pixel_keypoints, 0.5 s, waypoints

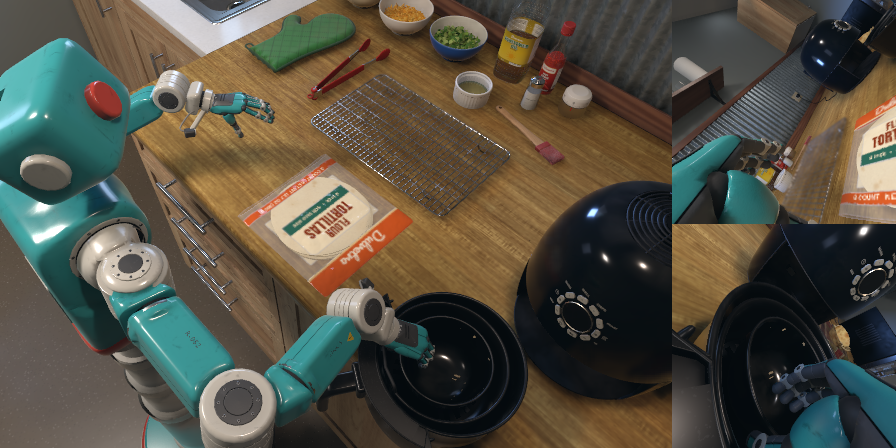R 112 194 803, 4 60 80, 100 3 -7, 30, tips 10 8 82, 14 48 83, 3 48 82, -9 48 80, -18 49 72. L -157 -188 1004, 57 50 65, -82 30 48, 63, tips 10 8 81, 14 -69 82, 3 -70 83, -8 -70 80, -19 -69 68. Camera 855, 1 -59 -81

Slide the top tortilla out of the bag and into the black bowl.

R562590425553651436583648432t500506500i500500500m500499500r500500500l500500501 L374291500403366500435341500
